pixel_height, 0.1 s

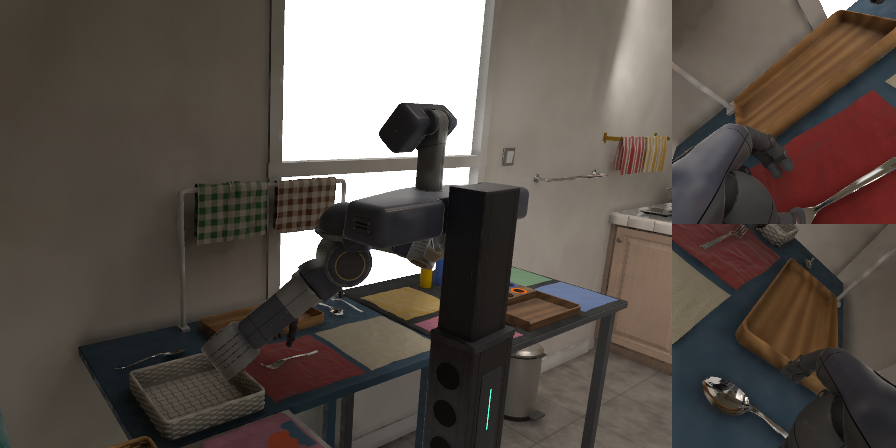R -1 658 1783, -3 100 -2, -80 -3 -60, 96, tips 15 -10 124, 23 103 125, 6 103 125, -10 40 66, -21 39 61. L -120 637 1386, -2 100 3, 64 4 -77, 38, tips 15 -20 124, 23 -73 126, 6 -74 125, -10 -40 66, -21 -39 59. Base. Camera 706, 1 22 98, 100 -4 0

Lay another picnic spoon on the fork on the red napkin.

R328296048500500500489t500508502i500499501m500498500r500500498l500500498 L275333082500500500503t500501500i500499500m500499500r500500500l500500500 B500500500
